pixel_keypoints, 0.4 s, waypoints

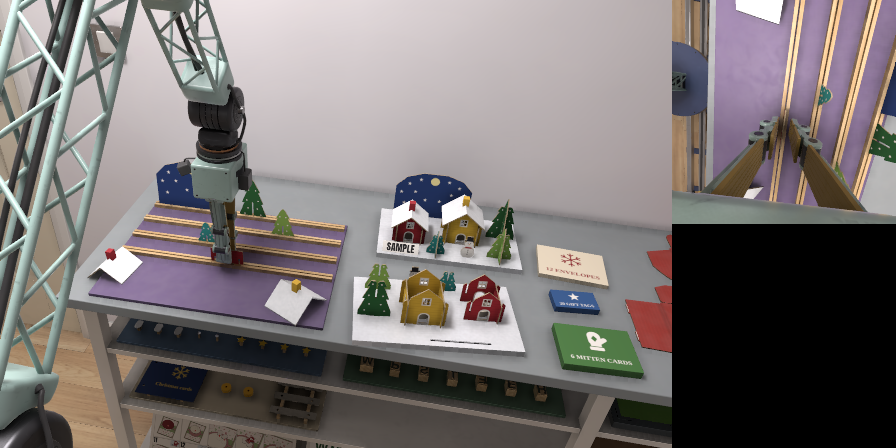R -244 55 1303, -5 82 57, 16 -56 82, 22. Camera 857, 5 -82 -57

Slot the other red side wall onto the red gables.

R387468500389540507391531493
